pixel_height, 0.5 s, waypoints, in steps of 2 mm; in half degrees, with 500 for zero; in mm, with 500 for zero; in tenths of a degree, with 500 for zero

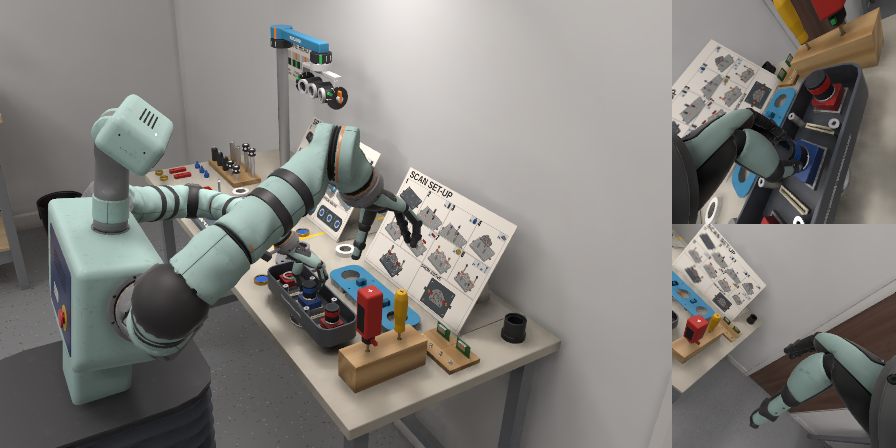R 80 482 869, 0 100 1, 87 0 50, 81, tips 13 -10 103, 18 89 104, 3 90 105. L -55 853 1323, 1 100 -2, -100 1 0, 25, tips 12 -20 104, 16 -58 105, 2 -58 105. Base. Camera 1746, 1 46 89, 100 -1 0

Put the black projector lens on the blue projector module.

R383245632500500500500t500500500i500500500m500500500 L308290442500500500486t505461480i501527488m502514495 B500500500
